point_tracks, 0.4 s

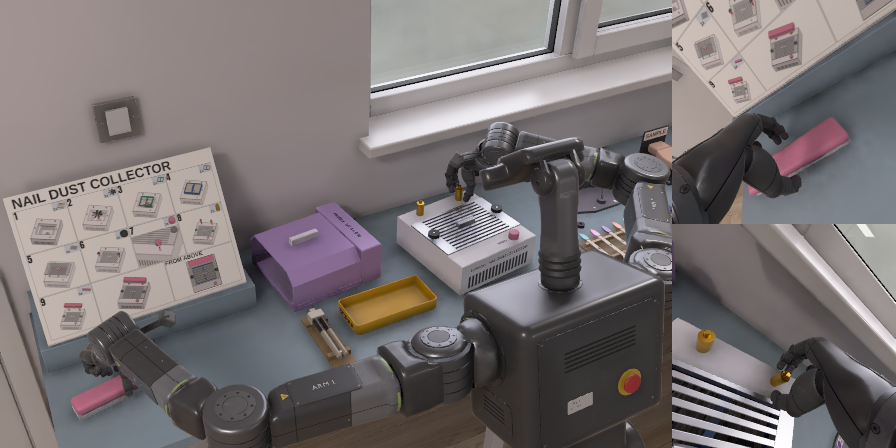R 306 -78 1847, 1 79 61, -44 -55 71, 32, tips 15 23 124, 24 71 125, 6 70 125, -10 40 66, -22 39 60. L -416 299 1449, 2 82 57, 60 45 -66, 59, tips 15 -10 124, 23 -84 125, 6 -84 125, -9 -40 66, -21 -39 59. Base. Camera 1099, -2 -82 -57
0: (464.3, 149.7, 1.774)
1: (465.5, 196.7, 1.829)
2: (453.8, 185.7, 1.866)
3: (0.015, 0.023, 0.124)
4: (0.024, 0.071, 0.125)
5: (0.006, 0.070, 0.125)
6: (-0.010, 0.040, 0.066)
7: (-0.022, 0.039, 0.060)
10: (107.1, 332.2, 1.380)
11: (127.7, 390.2, 1.423)
12: (111.1, 366.4, 1.475)
13: (0.015, -0.010, 0.124)
14: (0.023, -0.084, 0.125)
15: (0.006, -0.084, 0.125)
16: (-0.009, -0.040, 0.066)
17: (-0.021, -0.039, 0.059)
base: (0.000, 0.000, 0.000)

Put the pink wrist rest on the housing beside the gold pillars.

0: (464.5, 149.6, 1.774)
1: (465.7, 196.7, 1.828)
2: (453.9, 185.6, 1.866)
3: (0.015, 0.024, 0.124)
7: (-0.021, 0.039, 0.060)
10: (108.9, 338.1, 1.387)
11: (129.2, 395.7, 1.430)
12: (112.5, 371.8, 1.482)
13: (0.015, -0.011, 0.124)
